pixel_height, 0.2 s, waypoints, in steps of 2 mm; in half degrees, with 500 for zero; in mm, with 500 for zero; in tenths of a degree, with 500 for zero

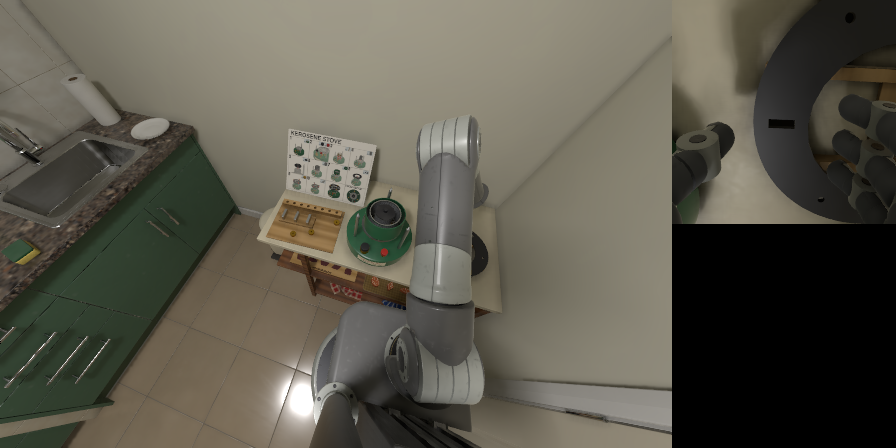R 443 848 487, 0 100 0, 90 0 -43, 78, tips 0 -52 176, 30 50 178, 0 50 178, -30 50 178. Base. Camera 1708, 0 84 54, 100 0 0

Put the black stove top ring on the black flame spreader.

R436234428500500500494t500505500i500495500m500495500r500495500 B500500500
